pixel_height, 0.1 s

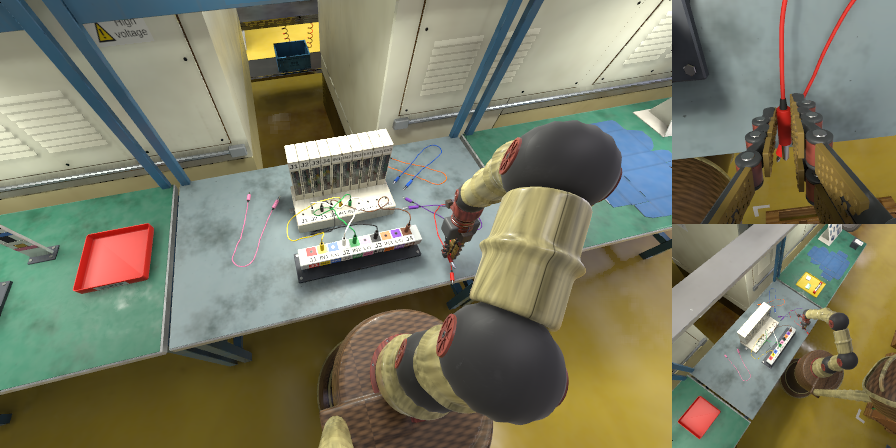R 387 862 407, 10 99 -11, 98 -8 21, 12. Base. Camera 922, 0 86 52, 100 0 0

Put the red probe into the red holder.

R453243113496504500495 B500500500
